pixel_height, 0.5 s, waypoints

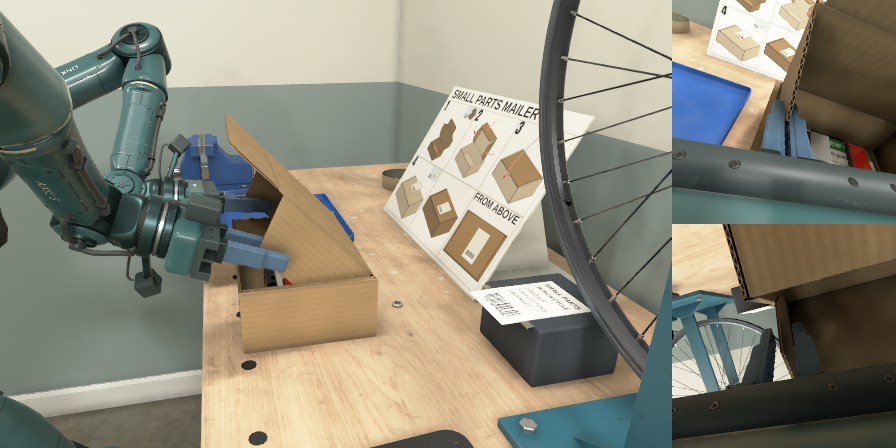R -72 249 548, 92 34 20, -20 -3 98, 20. L -119 260 770, 94 16 29, 31 -9 -95, 2. Base. Camera 373, 0 36 93, 100 0 0

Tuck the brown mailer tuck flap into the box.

R237222180480487526500 L261204113500500499498 B500500500
